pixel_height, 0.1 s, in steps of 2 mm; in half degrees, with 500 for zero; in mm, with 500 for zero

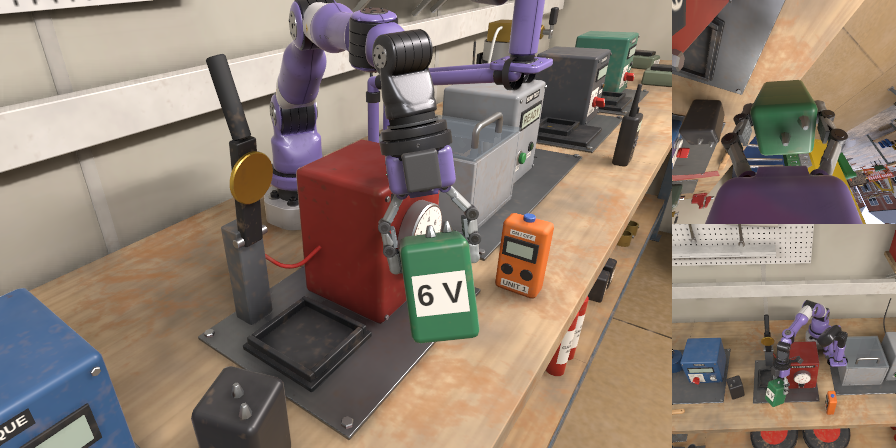R 90 275 421, 15 96 -24, 98 -16 -5, 66. Camera 1287, -2 48 88, 100 4 0

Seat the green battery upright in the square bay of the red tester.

R414257509493466513490
